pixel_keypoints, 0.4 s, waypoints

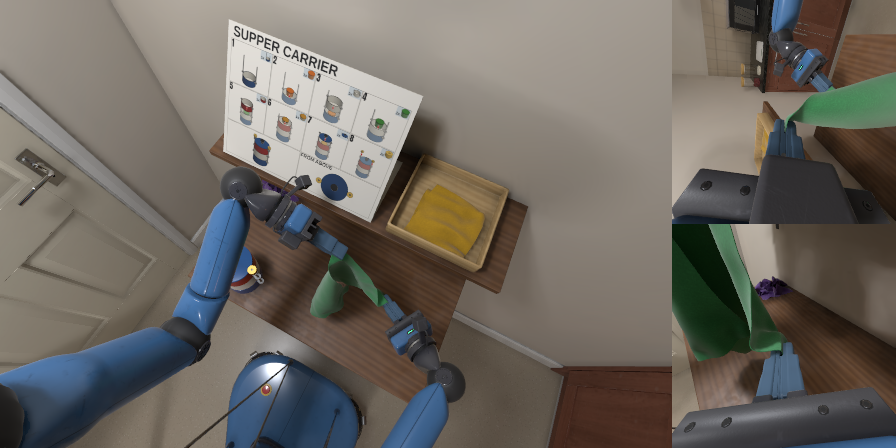R 127 197 824, -44 -56 71, 85 -50 13, 2. L 6 54 654, 80 54 25, -38 15 91, 2. Base. Camera 1037, 2 -40 -92

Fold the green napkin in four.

R589669459553618473564608472 L442501512491545515496542507 B500501500
